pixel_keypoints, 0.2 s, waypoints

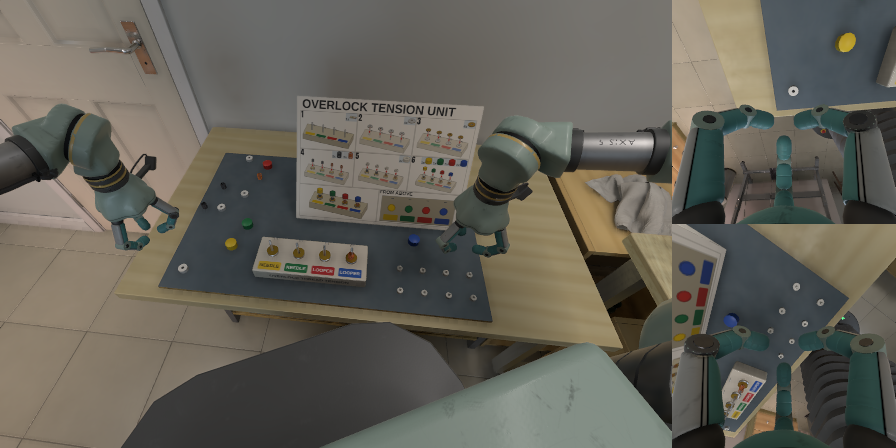R 254 42 631, 0 62 79, -11 78 -62, 36, tips 0 -26 132, 23 13 133, -23 13 133. L -378 20 646, 0 62 78, 95 -25 19, 26, tips 0 21 132, 18 -10 133, -18 -10 132. Base. Head -18 51. Camera 658, 0 -62 -78

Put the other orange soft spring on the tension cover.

R647471497622514498626548498t500500500i500499500m500500500 L286453497330509498303518496t500501500i500500500m500500500 B509503486
